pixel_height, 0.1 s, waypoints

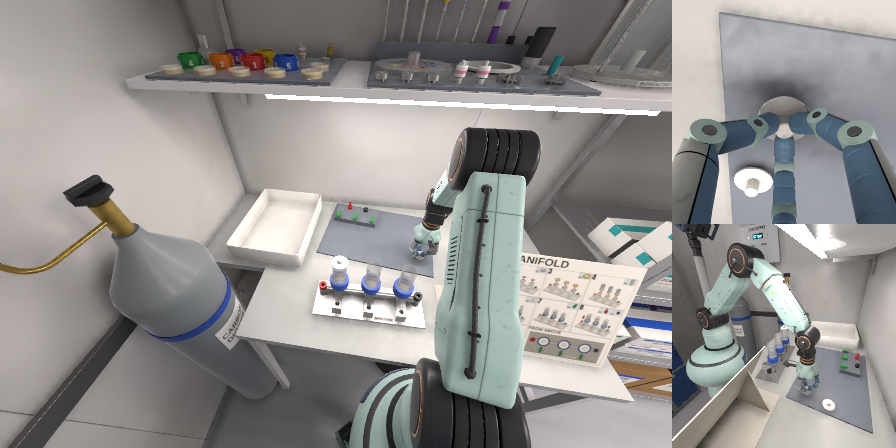R 325 684 553, 0 100 1, -79 0 61, 9, tips 0 -12 144, 11 7 144, -10 6 144. Base. Camera 724, 0 69 72, 100 0 0

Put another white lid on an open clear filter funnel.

R418248111500500501518t500526482i468481470m532482471 B500500500
